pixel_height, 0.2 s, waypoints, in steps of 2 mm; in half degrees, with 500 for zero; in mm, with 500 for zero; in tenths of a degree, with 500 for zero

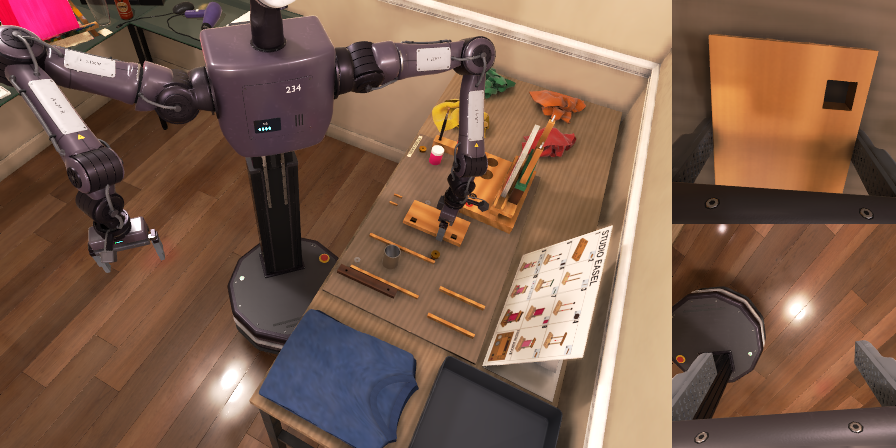R -436 906 574, 0 100 0, -95 0 -30, 110. L 401 1190 910, 0 100 0, -46 0 -89, 101. Base. Camera 2000, 3 80 61, 100 -3 0

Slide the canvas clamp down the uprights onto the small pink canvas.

R133259547500500500500 L445224407500500500490 B500500500
